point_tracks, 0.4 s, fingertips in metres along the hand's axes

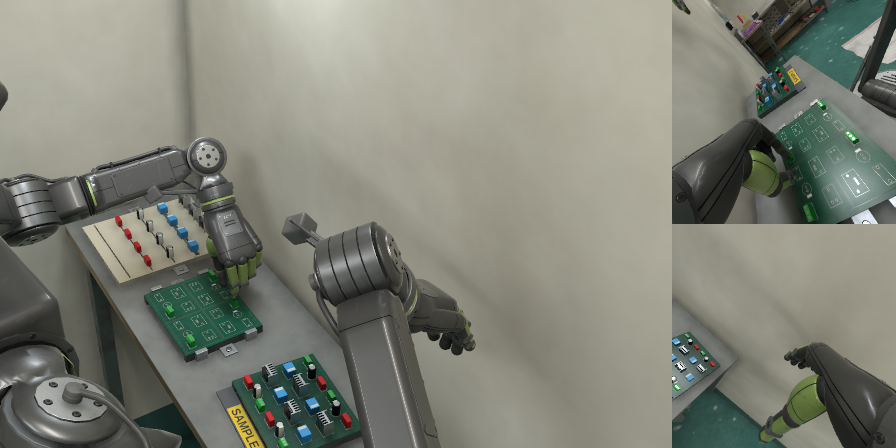R 75 148 873, -6 80 59, 73 -37 57, 96, tips 15 -12 123, 21 106 124, 4 106 125, -13 107 122, -28 104 102. L -184 107 1352, -6 81 59, -55 -52 66, 8, tips 15 -30 124, 15 -62 125, 6 -43 74, -10 -40 66, -22 -39 60. Base. Camera 940, 6 -80 -59
0: (415.5, 274.0, 0.802)
1: (365.1, 382.7, 0.840)
2: (437.1, 333.9, 0.906)
3 thumb: (0.015, -0.012, 0.123)
4 index: (0.021, 0.106, 0.124)
5 middle: (0.004, 0.106, 0.125)
6 ring: (-0.013, 0.107, 0.122)
7 little: (-0.028, 0.104, 0.102)
10: (225.3, 229.2, 1.281)
11: (223.3, 280.8, 1.361)
12: (230.9, 290.2, 1.342)
13 thumb: (0.015, -0.030, 0.124)
14 index: (0.015, -0.062, 0.125)
15 middle: (0.006, -0.043, 0.074)
16 ring: (-0.010, -0.040, 0.066)
17 little: (-0.022, -0.039, 0.060)
base: (0.000, 0.000, 0.000)

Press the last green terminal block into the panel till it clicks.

0: (416.5, 274.3, 0.802)
1: (366.1, 382.9, 0.840)
2: (438.1, 334.2, 0.906)
10: (225.2, 226.5, 1.278)
11: (222.4, 277.1, 1.360)
12: (231.4, 288.2, 1.339)
13 thumb: (0.016, -0.030, 0.124)
14 index: (0.014, -0.070, 0.126)
base: (0.000, 0.000, -0.001)
